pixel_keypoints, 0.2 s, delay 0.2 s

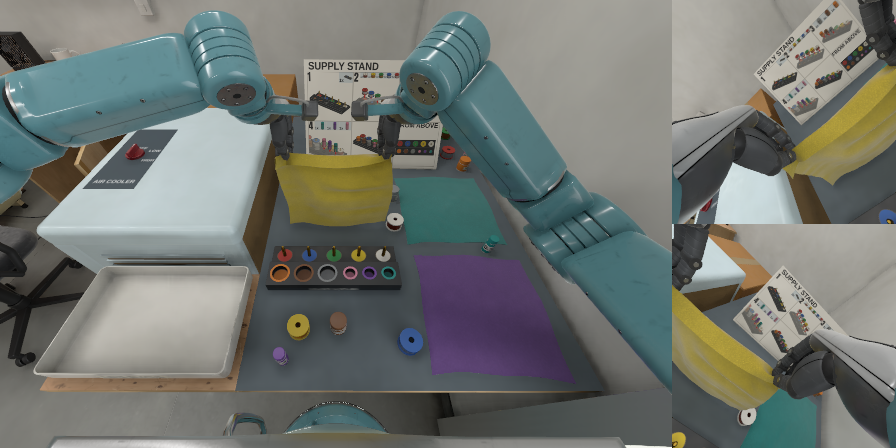R 97 -137 486, 0 59 81, 0 -81 59, 0, tips 16 46 122, 23 54 125, 4 53 124. L -100 -136 487, 0 60 80, 0 80 -60, 0, tips 18 -44 122, 23 -55 126, 4 -49 123. Base. Head 0 50. Camera 521, 0 -64 -77

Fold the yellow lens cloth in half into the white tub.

R572243353556366387555355389t502518492i497485493m501494497 L425244354441366389442355391t500482492i497517492m500504498 E499500
